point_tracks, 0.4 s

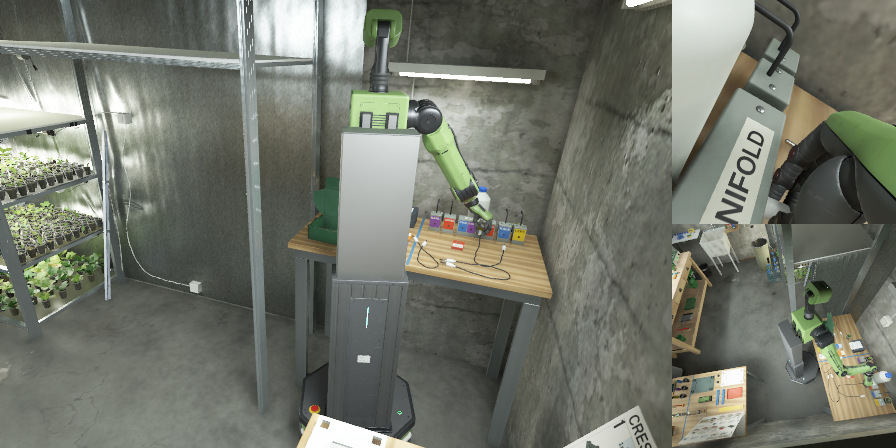R 669 36 1875, -4 91 40, 89 22 -41, 7, tips 13 36 124, 24 58 125, 6 58 126, -10 43 56. Base. Camera 1688, 4 -92 -40
0: (484.4, 206.7, 1.827)
1: (476.4, 230.2, 1.881)
2: (482.5, 231.5, 1.870)
3: (0.013, 0.036, 0.124)
4: (0.024, 0.058, 0.125)
5: (0.006, 0.058, 0.126)
6: (-0.010, 0.043, 0.056)
base: (0.000, 0.000, 0.000)

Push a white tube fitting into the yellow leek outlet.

0: (484.1, 204.7, 1.838)
1: (476.7, 227.9, 1.893)
2: (481.1, 228.9, 1.885)
3: (0.022, 0.081, 0.097)
4: (0.019, 0.033, 0.114)
5: (0.004, 0.033, 0.111)
base: (0.000, 0.000, 0.001)
